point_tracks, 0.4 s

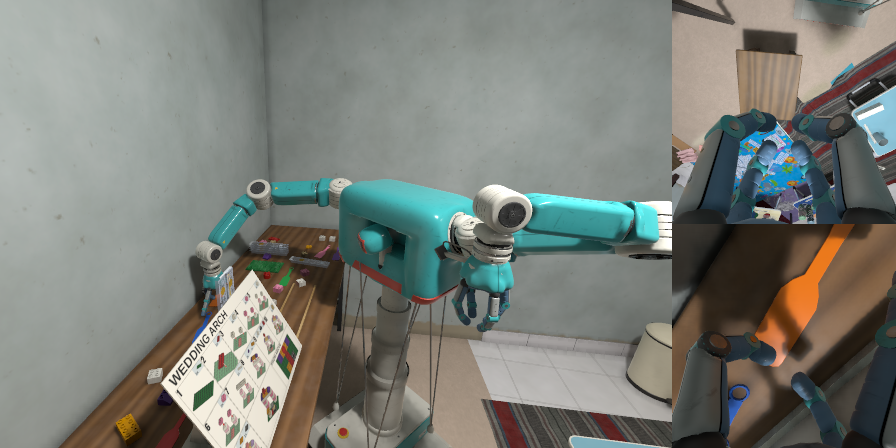R -455 292 1201, -1 90 43, 98 10 -17, 23, tips 0 -18 111, 96 0 108, 0 18 111, -96 0 108. L 262 176 578, -3 94 33, -1 -33 94, 23, tips 0 18 123, 18 0 123, 0 -18 123, -18 0 123. Base. Camera 710, 3 -94 -33
0: (212.3, 272.8, 1.149)
1: (212.1, 297.9, 1.204)
2: (222.3, 299.4, 1.197)
3: (0.000, -0.018, 0.111)
4: (0.096, 0.000, 0.108)
5: (0.000, 0.018, 0.111)
6: (-0.096, 0.000, 0.108)
10: (488.5, 259.3, 0.538)
11: (471.2, 310.8, 0.598)
12: (481.4, 325.2, 0.558)
13: (0.000, 0.018, 0.123)
14: (0.018, 0.000, 0.123)
15: (0.000, -0.018, 0.123)
16: (-0.018, 0.000, 0.123)
base: (0.000, 0.000, 0.000)

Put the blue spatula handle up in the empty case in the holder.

0: (212.8, 257.8, 1.116)
1: (210.1, 286.8, 1.156)
2: (221.4, 287.5, 1.155)
3: (0.000, -0.019, 0.112)
4: (0.096, 0.000, 0.109)
10: (488.7, 259.3, 0.538)
11: (471.3, 310.8, 0.598)
12: (481.5, 325.2, 0.558)
13: (0.000, 0.019, 0.123)
14: (0.018, 0.000, 0.124)
base: (0.000, 0.000, -0.001)
